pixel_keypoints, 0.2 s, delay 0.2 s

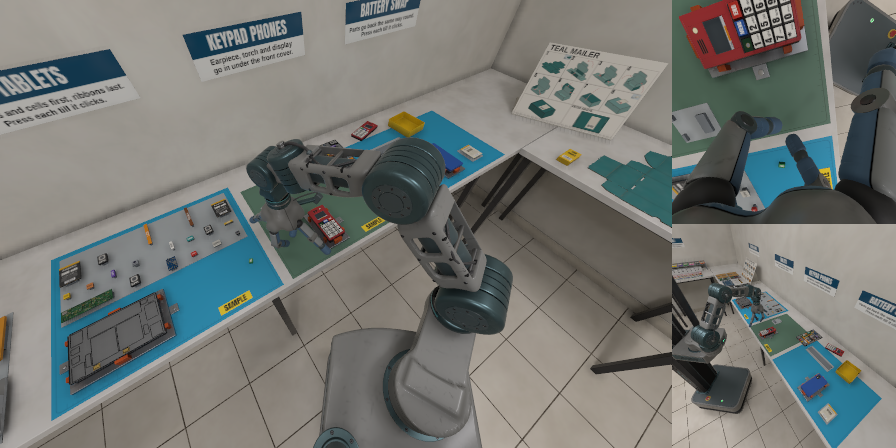R -136 39 734, 0 59 81, -43 73 -53, 14, tips 0 -17 158, 124 0 138, 0 16 158, -124 0 138. Base. Camera 692, 0 -59 -81

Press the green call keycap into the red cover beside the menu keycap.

R415490483428523483425533487t500500500i500500500m500500500r500500500 B500500500
